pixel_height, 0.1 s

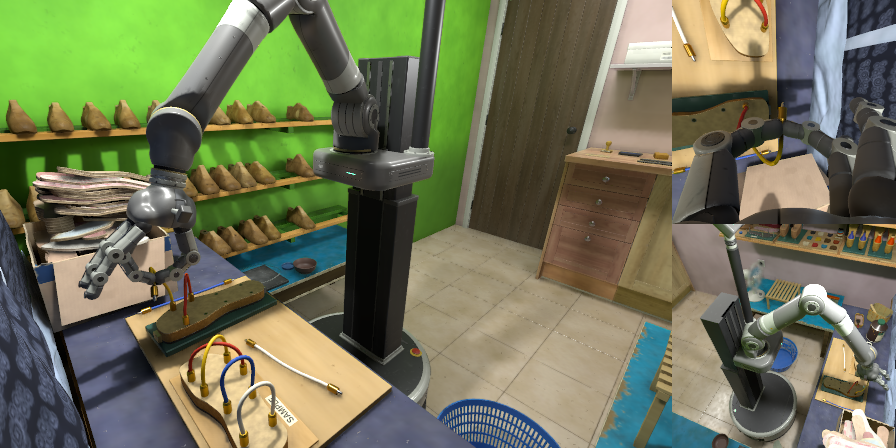R -327 333 557, -15 94 -31, -73 -31 -61, 0, tips 0 -13 160, 30 94 176, 0 6 162, -30 95 177. Base. Camera 498, 1 36 93, 100 -3 0

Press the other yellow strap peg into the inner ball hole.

R160278165501473512500t500515489i500500500m500476482r500500500 B500500500
